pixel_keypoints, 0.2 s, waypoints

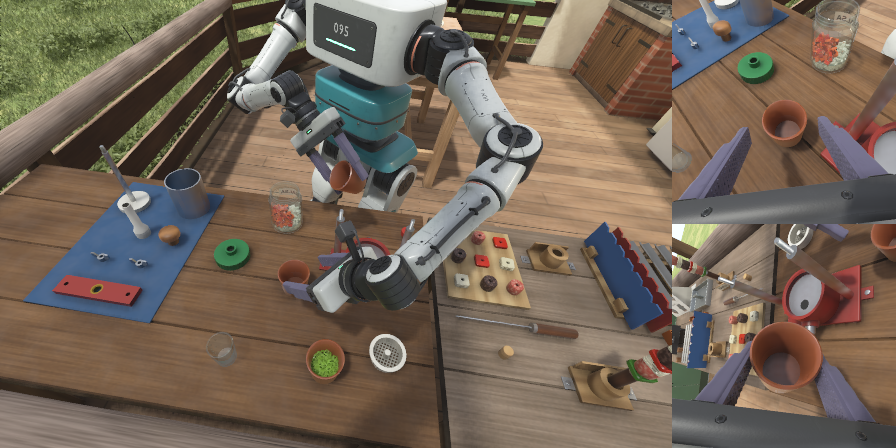R 35 -103 751, 57 80 20, -70 34 63, 70. L -61 105 650, -55 9 83, 70 -50 51, 87. Base. Camera 670, 6 -67 -74

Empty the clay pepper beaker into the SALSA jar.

R495385520532438540506458503 L502577500 B500500500
